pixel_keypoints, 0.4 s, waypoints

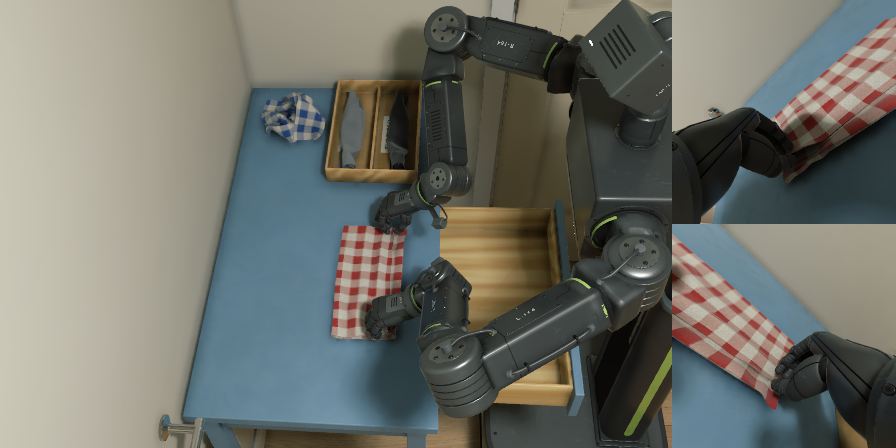R 123 13 1677, -2 59 81, -99 -14 8, 7, tips 13 31 104, 17 50 105, 3 50 105, -11 50 102, -23 52 92. L 98 198 1539, -2 60 80, 100 8 -3, 7, tips 13 -31 104, 18 -50 105, 3 -51 105, -11 -51 102, -23 -52 92. Base. Camera 2154, -8 -60 -79

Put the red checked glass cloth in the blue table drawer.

R563456499568509499549506500t500492501i500505501m500505500r500506500l500506500 L557599499562649499541646500t500508501i500495500m500495500r500495500l500494500 B500500500
